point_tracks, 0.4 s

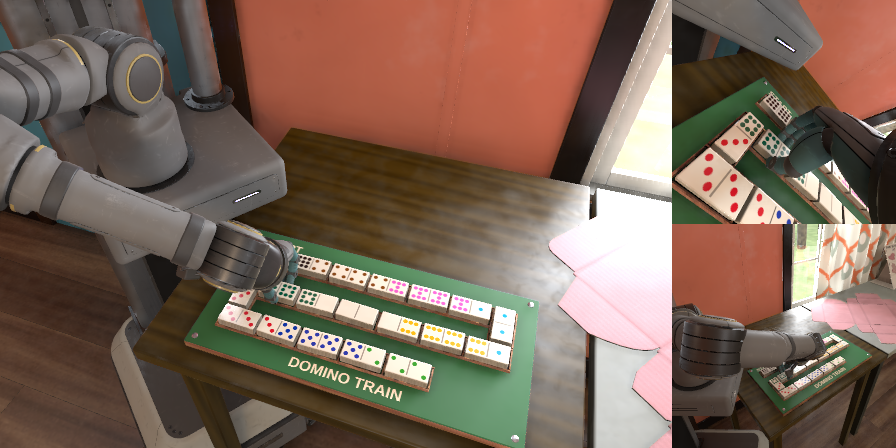R -84 93 761, 2 71 71, 33 -67 66, 23, tips 13 21 104, 17 57 105, 3 57 105. Base. Camera 637, -2 -70 -71
0: (269.1, 229.5, 0.676)
1: (271.6, 297.8, 0.747)
2: (283.6, 275.7, 0.776)
3: (0.013, 0.021, 0.104)
4: (0.017, 0.057, 0.105)
5: (0.003, 0.057, 0.105)
base: (0.000, 0.000, 0.000)

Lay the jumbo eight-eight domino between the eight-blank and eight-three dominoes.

0: (269.2, 230.3, 0.678)
1: (273.7, 294.8, 0.753)
2: (281.8, 279.7, 0.772)
3: (0.013, 0.023, 0.104)
4: (0.017, 0.056, 0.105)
